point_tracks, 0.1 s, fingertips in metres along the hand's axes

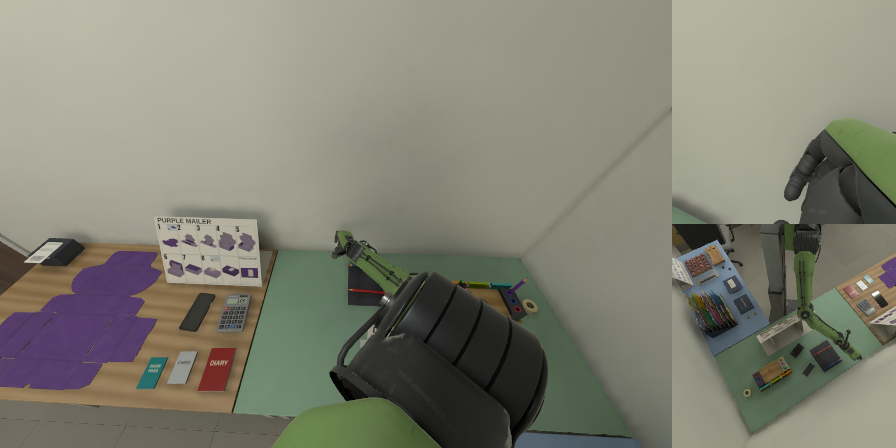R -1 97 975, -34 44 83, -2 -89 46, 10, tips 18 29 106, 18 65 108, 6 43 74, -10 40 66. Base. Head -49 46. Camera 889, 0 -70 -72
0: (345.3, 234.2, 0.876)
1: (334.9, 248.4, 0.969)
2: (334.7, 242.0, 0.982)
3 thumb: (0.018, 0.029, 0.106)
4 index: (0.018, 0.065, 0.108)
5 middle: (0.006, 0.043, 0.074)
6 ring: (-0.010, 0.040, 0.066)
base: (0.000, 0.000, 0.000)
head: (-0.851, 0.800)

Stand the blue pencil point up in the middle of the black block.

0: (350.8, 237.5, 0.898)
1: (346.3, 254.1, 0.989)
2: (346.1, 248.1, 1.005)
